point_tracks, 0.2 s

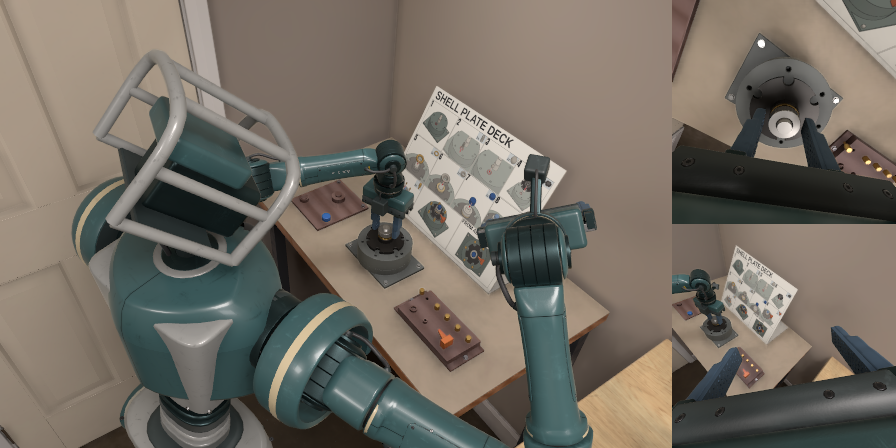R 276 -7 787, 33 -19 93, 91 -19 -36, 110. L 120 11 1363, 1 73 68, 81 39 -43, 45. Base. Camera 1037, -1 -73 -68
0: (533.5, 236.2, 0.676)
1: (486.7, 226.8, 0.810)
2: (584.2, 208.5, 0.763)
10: (387.4, 188.7, 1.282)
11: (396.5, 232.8, 1.349)
12: (373.4, 222.1, 1.377)
base: (0.000, 0.000, 0.000)

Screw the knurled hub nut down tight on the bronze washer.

10: (387.8, 188.7, 1.282)
11: (398.4, 228.7, 1.360)
12: (371.3, 226.0, 1.367)
